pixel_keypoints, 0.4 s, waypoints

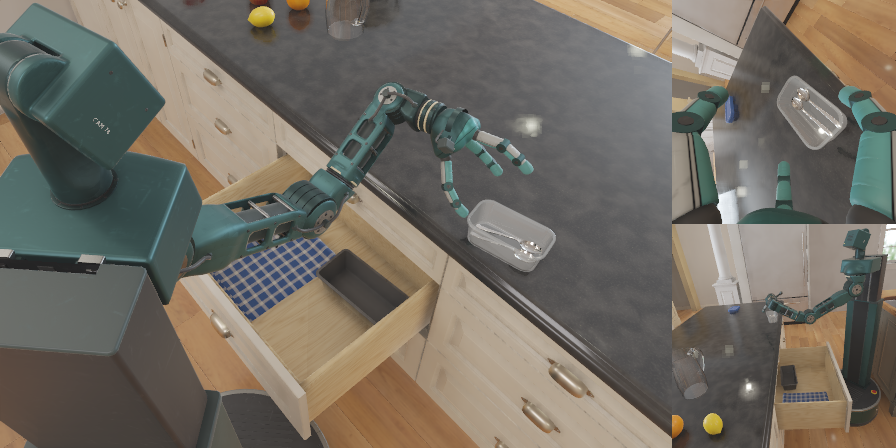R 292 -77 980, 65 75 10, -43 27 86, 139, tips 0 -78 153, 67 39 153, -67 39 153. Camera 1295, -1 -64 -77

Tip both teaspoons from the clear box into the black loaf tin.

R635434543706485543645519542t500500500i500500500m500500500
